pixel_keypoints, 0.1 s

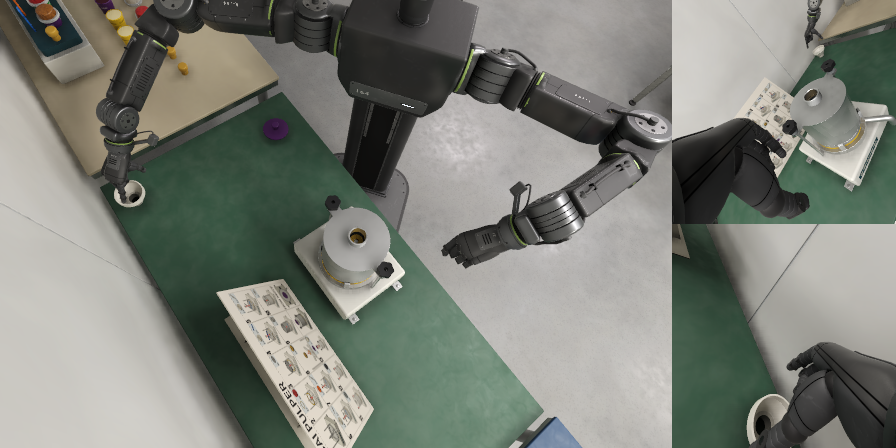R -547 -105 1026, -6 35 93, -35 87 -35, 61, tips 13 -10 103, 13 89 104, 6 37 62, -8 34 55, -18 33 50. L 258 55 796, -7 35 93, 97 -18 14, 30, tips 13 -10 104, 12 -69 105, 6 -36 63, -8 -34 56, -18 -33 50. Base. Camera 1844, 7 -36 -93

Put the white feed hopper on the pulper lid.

R265410523295427519280459521t500501500i500500500m500500500r500500500l500500500 L646509500631534499611541501t500500500i500500499m500500499r500500500l500500500
